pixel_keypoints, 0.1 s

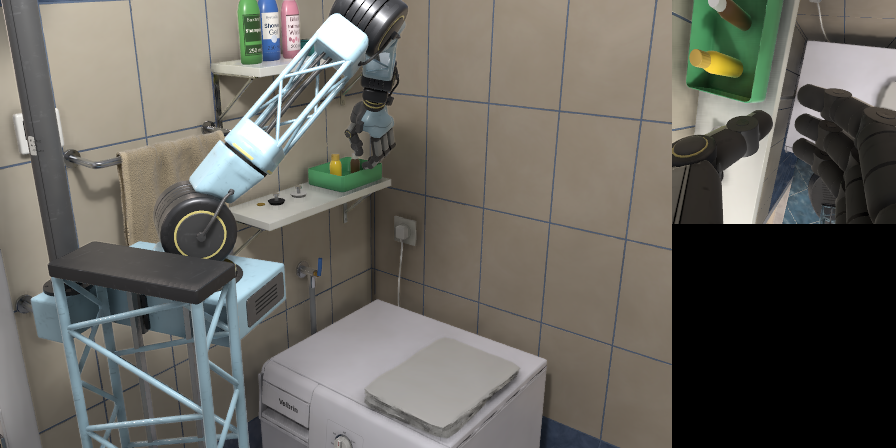R 86 -200 1932, -8 66 75, 79 50 -35, 21, tips 0 -23 175, 30 21 178, 0 21 178, -30 21 178. Camera 1083, -3 -94 -34

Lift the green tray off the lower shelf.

R531348525521390524534401522t500500500i500501500m500501500r500501500
